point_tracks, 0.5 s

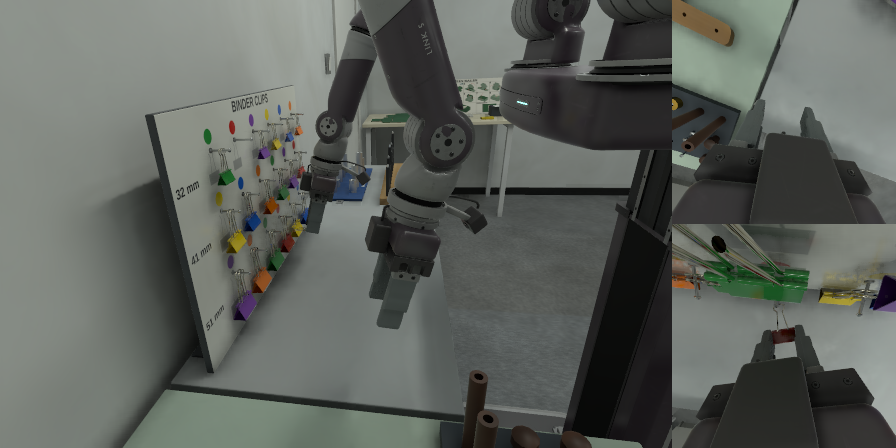R -53 1 858, -22 92 33, -10 -36 93, 31. L 65 105 496, -21 91 37, -7 -39 92, 53. Base. Camera 425, -5 -92 -39
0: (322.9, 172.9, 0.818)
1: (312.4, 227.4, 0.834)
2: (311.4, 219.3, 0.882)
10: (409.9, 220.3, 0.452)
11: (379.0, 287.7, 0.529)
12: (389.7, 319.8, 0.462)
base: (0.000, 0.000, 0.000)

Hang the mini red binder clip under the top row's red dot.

0: (346.1, 156.8, 0.686)
1: (297.6, 196.1, 0.720)
2: (299.6, 192.0, 0.739)
10: (410.1, 220.5, 0.451)
11: (379.1, 287.9, 0.529)
12: (389.8, 320.2, 0.462)
